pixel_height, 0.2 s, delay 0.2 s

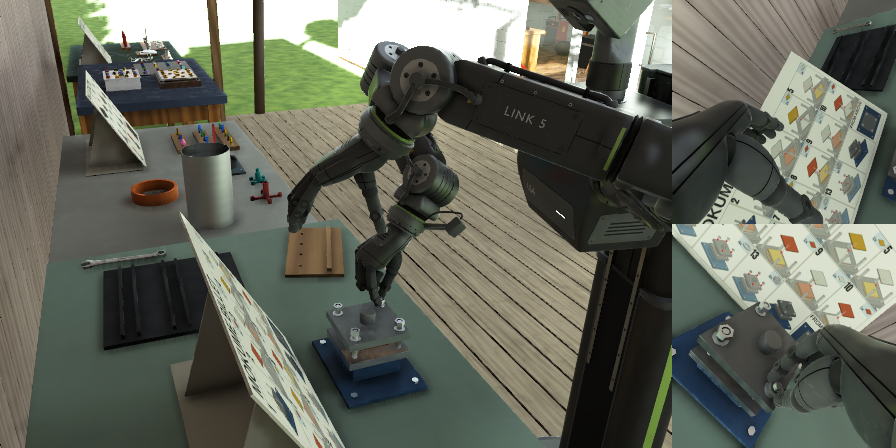R 70 518 835, 0 100 0, -88 0 -48, 0, tips 5 32 105, 21 46 106, 6 38 63, -8 35 56, -18 34 51. L 5 307 662, 0 100 0, 98 0 -20, 81, tips 13 10 103, 18 -89 104, 3 -90 105, -11 -90 102, -24 -88 86. Base. Camera 619, 0 42 91, 100 0 0

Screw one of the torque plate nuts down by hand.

R378296100t509503499i495497498m500500500r500500500l501500499 L339221312 B500500500
